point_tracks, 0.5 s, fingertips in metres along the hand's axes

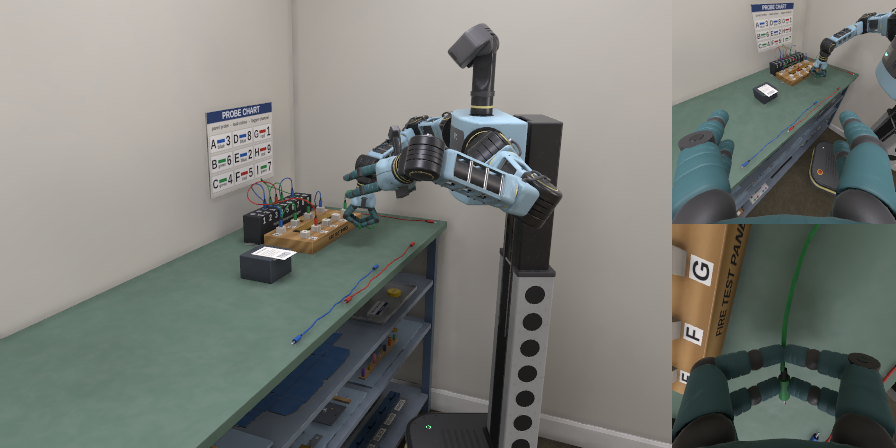R 81 12 2144, -12 92 36, 99 13 -2, 0, tips 19 -5 107, 19 6 108, -19 10 107, -19 -10 108. L 91 -86 1327, -31 14 94, 94 -9 32, 112, tips 19 66 131, 19 -66 131, -19 -66 131, -19 66 131. Base. Camera 685, 0 -96 -28
0: (363.3, 193.6, 2.100)
1: (355.7, 226.1, 2.144)
2: (361.5, 226.9, 2.144)
3 thumb: (0.019, -0.005, 0.107)
4 index: (0.019, 0.006, 0.108)
5 middle: (-0.019, 0.010, 0.107)
6 ring: (-0.019, -0.010, 0.108)
10: (400.9, 169.9, 1.214)
11: (406.1, 180.4, 1.348)
12: (349.0, 184.8, 1.306)
13 thumb: (0.019, 0.066, 0.131)
14 index: (0.019, -0.066, 0.131)
15 middle: (-0.019, -0.066, 0.131)
16 ring: (-0.019, 0.066, 0.131)
base: (0.000, 0.000, 0.000)

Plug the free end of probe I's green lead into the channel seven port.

0: (354.2, 175.4, 2.150)
1: (339.0, 195.5, 2.237)
2: (344.2, 196.9, 2.242)
3 thumb: (0.019, 0.004, 0.100)
4 index: (0.019, -0.008, 0.096)
5 middle: (-0.019, -0.004, 0.095)
6 ring: (-0.019, 0.004, 0.096)
10: (401.2, 169.9, 1.214)
11: (406.3, 180.4, 1.348)
12: (349.2, 184.8, 1.306)
